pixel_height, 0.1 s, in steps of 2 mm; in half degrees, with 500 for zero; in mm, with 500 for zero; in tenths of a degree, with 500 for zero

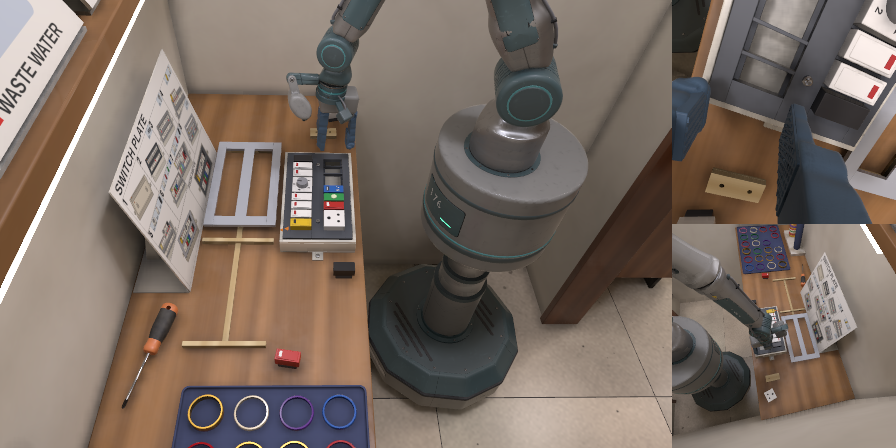R 1 792 923, -9 100 -2, -99 -10 -13, 52. Base. Camera 1731, 3 76 65, 100 -4 0

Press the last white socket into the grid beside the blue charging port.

R323125469501494500500 B500500500
